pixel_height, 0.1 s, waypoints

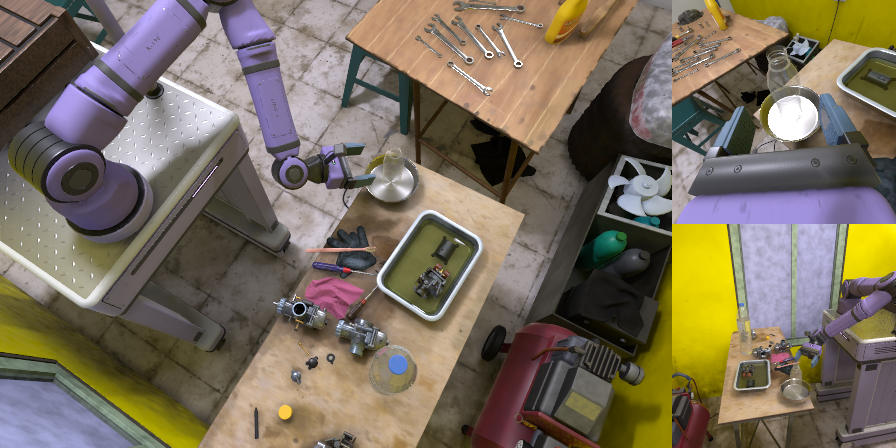R 19 947 549, 92 31 25, 27 0 -96, 80. Camera 1099, -5 92 38, 100 5 0

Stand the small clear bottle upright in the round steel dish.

done
